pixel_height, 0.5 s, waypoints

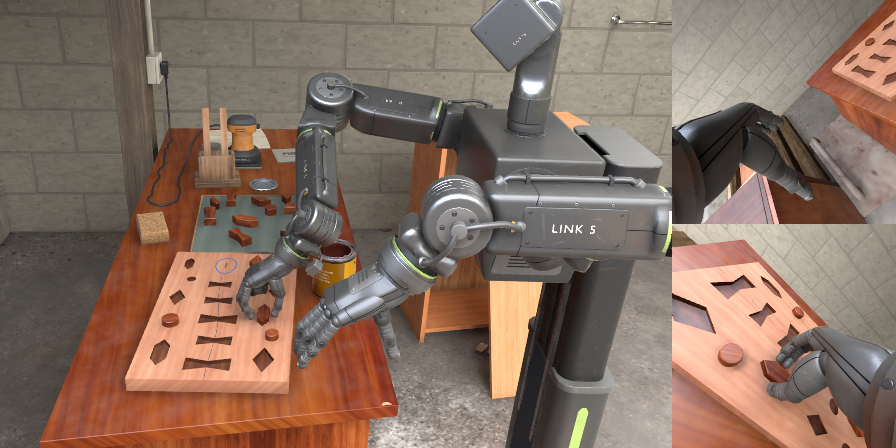R -108 681 1008, 0 100 0, -100 0 -7, 29, tips 13 18 105, 20 60 105, 5 60 106, -8 34 51, -18 34 46. L 33 448 594, 0 100 0, 100 0 1, 81, tips 13 10 103, 18 -89 104, 3 -90 105, -11 -90 102, -24 -88 86. Base. Camera 720, 2 44 90, 100 -4 0

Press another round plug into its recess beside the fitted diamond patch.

R264282075500500500508t500497500i499504500m500504500r500500503l500499504 L348349272 B500500500
